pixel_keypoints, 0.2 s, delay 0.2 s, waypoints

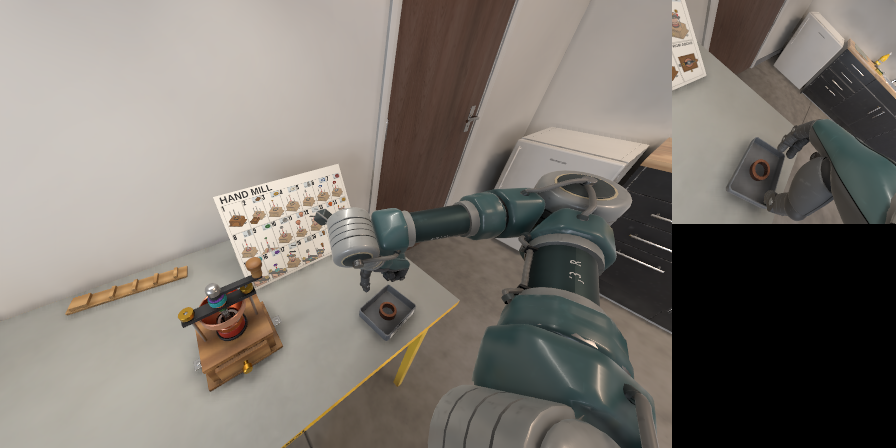R 95 128 518, 0 79 61, 77 -39 50, 52, tips 15 14 124, 24 81 126, 6 80 125, -10 40 66, -22 39 60. Base. Camera 586, 0 -79 -61

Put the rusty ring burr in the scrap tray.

done
